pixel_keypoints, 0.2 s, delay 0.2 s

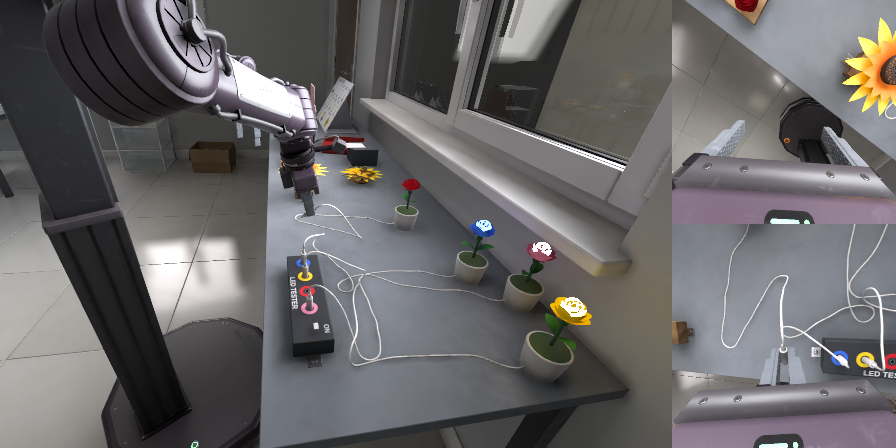R -62 -37 727, 11 74 66, 26 62 -74, 10. L -293 -286 1036, -5 86 50, 65 41 -64, 110. Base. Camera 456, 5 -86 -50

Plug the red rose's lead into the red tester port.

R448428398471483417475491427 L408313500421378500403364500 B500500500
